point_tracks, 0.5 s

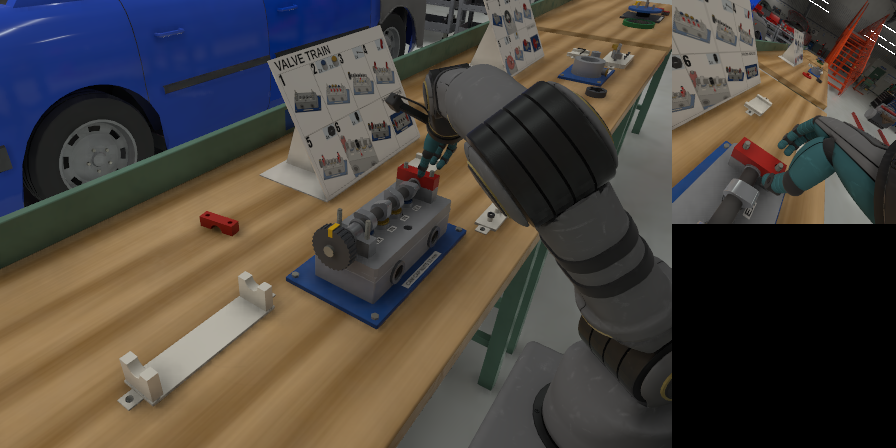R 164 -101 863, -24 69 68, 61 -44 66, 38, tips 13 14 104, 17 65 105, 3 64 105. Base. Camera 1388, 3 -83 -56
0: (456.7, 106.5, 0.782)
1: (420.4, 171.2, 0.844)
2: (436.4, 159.3, 0.882)
3: (0.013, 0.014, 0.104)
4: (0.017, 0.065, 0.105)
5: (0.003, 0.064, 0.105)
base: (0.000, 0.000, 0.000)

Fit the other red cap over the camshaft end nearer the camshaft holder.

0: (415.2, 74.2, 0.745)
1: (374.4, 140.8, 0.808)
2: (391.7, 129.9, 0.848)
